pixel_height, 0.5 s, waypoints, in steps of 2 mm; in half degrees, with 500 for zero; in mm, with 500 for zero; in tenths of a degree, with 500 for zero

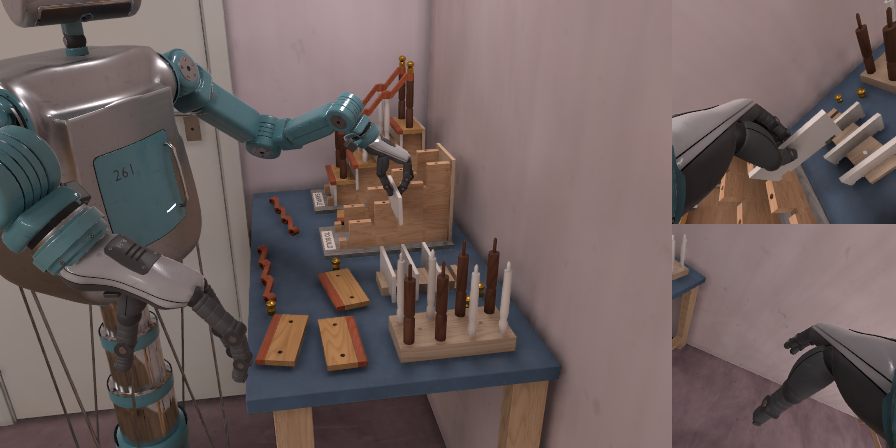R -158 340 440, 6 100 0, 99 -6 -13, 96, tips 15 -12 123, 21 106 124, 4 106 125. L 121 510 1279, 4 100 2, -100 4 -9, 4, tips 15 -37 124, 22 -55 125, 4 -56 125. Base. Camera 1597, -2 42 91, 100 4 0

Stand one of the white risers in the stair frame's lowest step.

R180359629500500500500 L341183532499499503496t502486495i499510496m500504498 B500500500
